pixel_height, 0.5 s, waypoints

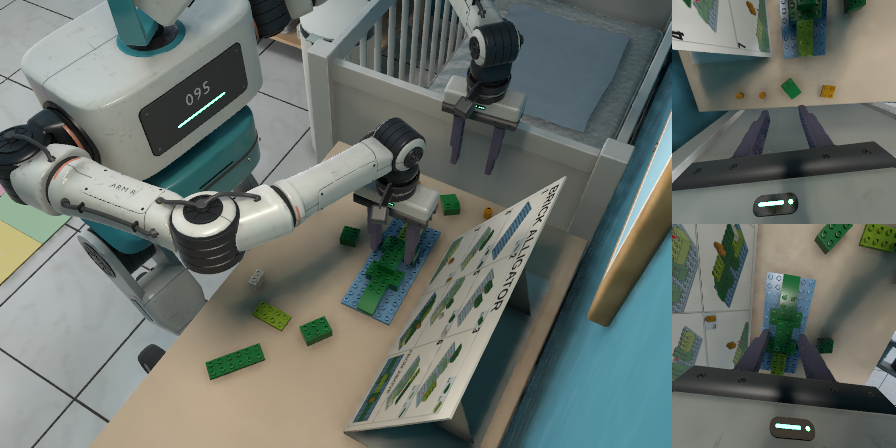R 65 912 640, 0 100 0, -87 0 49, 54. L 219 863 799, 0 100 0, -90 0 44, 54. Base. Camera 977, -3 79 61, 100 4 0

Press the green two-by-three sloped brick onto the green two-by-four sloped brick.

R345294099500500500500 L452187057500440500500 B500500500
